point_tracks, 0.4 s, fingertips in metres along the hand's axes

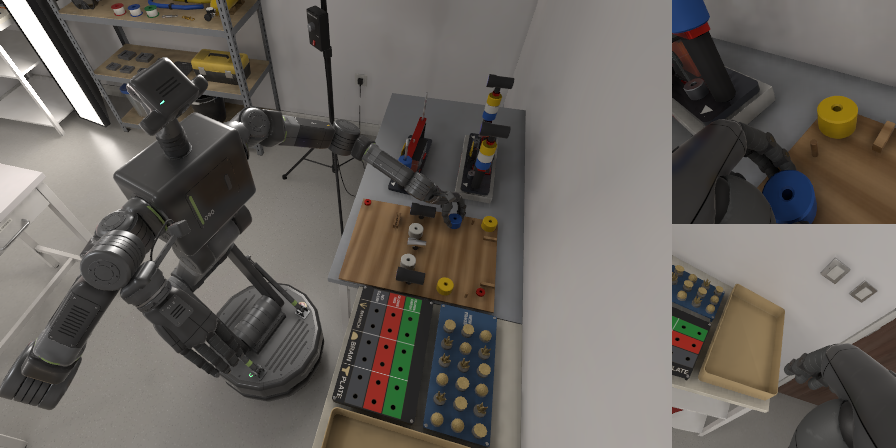R -222 204 712, 5 61 79, 84 40 -36, 96, tips 15 -12 123, 21 106 124, 4 106 125, -13 107 122, -28 104 102. L 410 -16 1373, 32 79 51, -75 55 -38, 39, tips 16 -18 124, 24 -71 125, 6 -72 125, -10 -40 59, -21 -40 54. Base. Camera 1126, -5 -61 -79
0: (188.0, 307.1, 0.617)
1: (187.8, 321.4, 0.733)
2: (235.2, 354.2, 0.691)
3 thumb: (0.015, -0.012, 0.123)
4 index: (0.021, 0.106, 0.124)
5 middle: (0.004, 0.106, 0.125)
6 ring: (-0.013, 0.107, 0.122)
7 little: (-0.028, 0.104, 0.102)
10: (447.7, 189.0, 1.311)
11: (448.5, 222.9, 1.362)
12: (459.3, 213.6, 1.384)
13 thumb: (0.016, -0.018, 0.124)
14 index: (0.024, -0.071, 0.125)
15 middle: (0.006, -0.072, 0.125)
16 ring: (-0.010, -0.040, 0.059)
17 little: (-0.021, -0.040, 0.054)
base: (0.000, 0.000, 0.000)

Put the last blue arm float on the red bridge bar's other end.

0: (188.0, 307.2, 0.617)
1: (187.8, 321.5, 0.733)
2: (235.2, 354.2, 0.691)
10: (448.4, 186.7, 1.303)
11: (450.6, 219.7, 1.357)
12: (458.7, 212.7, 1.373)
13 thumb: (0.017, -0.045, 0.118)
14 index: (0.022, -0.057, 0.121)
15 middle: (0.005, -0.059, 0.120)
16 ring: (-0.011, -0.042, 0.056)
17 little: (-0.021, -0.041, 0.052)
